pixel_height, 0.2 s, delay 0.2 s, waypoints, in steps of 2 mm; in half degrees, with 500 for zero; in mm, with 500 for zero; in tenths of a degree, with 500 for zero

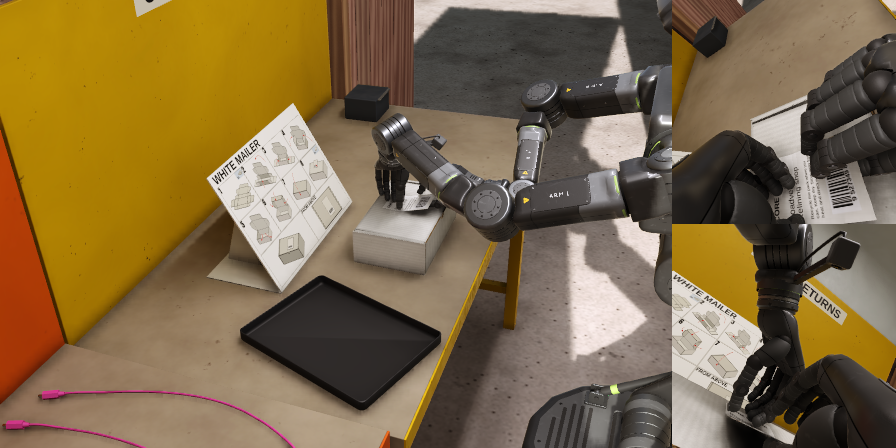R 169 895 1577, -76 57 32, -48 -82 31, 21, tips 15 26 124, 21 62 125, 4 62 126, -12 63 122, -27 65 109. L 105 908 1583, -1 99 -14, -5 -14 -99, 25, tips 15 -26 125, 21 -65 125, 4 -67 125, -13 -68 122, -27 -69 109. Base. Camera 1810, -3 52 85, 100 5 0

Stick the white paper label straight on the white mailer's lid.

R433195458500500500499t498502500i500500500m500500500r500500500l500500500 L398203445498498500509t499500500i501487502m500493502r500499500l500500500 B500501500
